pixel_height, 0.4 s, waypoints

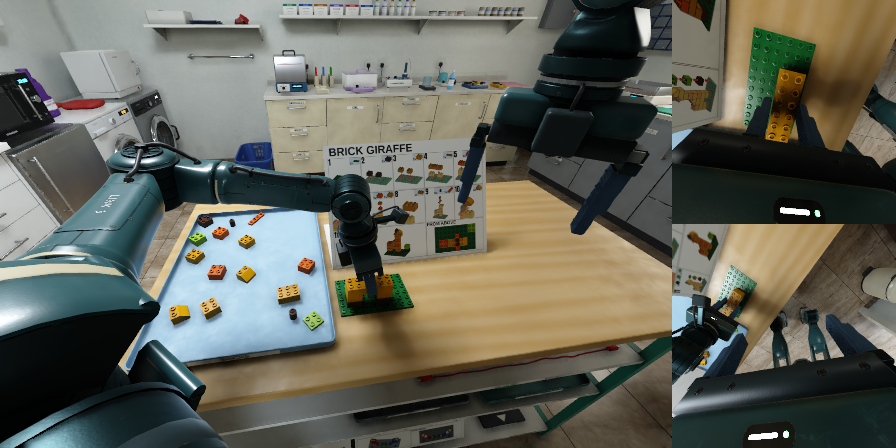R 218 168 265, 0 100 0, 84 0 -54, 110. L 68 417 366, 21 98 4, 15 0 -99, 35. Base. Camera 483, 0 59 81, 100 0 0

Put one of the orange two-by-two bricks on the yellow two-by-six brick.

R517205315 L367278074500500500509 B500500500
